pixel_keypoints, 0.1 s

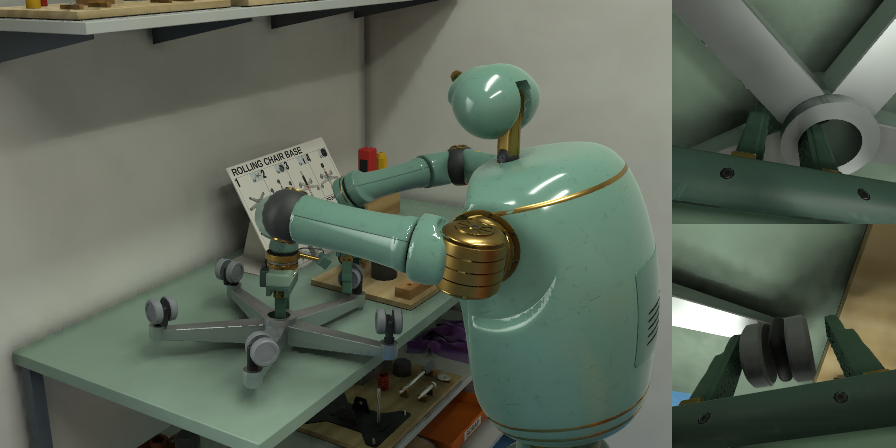R 34 130 1846, -1 97 24, 23 -23 95, 74. L -112 202 1712, -3 97 25, -13 25 -96, 25. Base. Camera 750, -2 -95 -31

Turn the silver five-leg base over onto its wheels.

R516489495511576496520558496 L447556500444643506446638491 B500500500
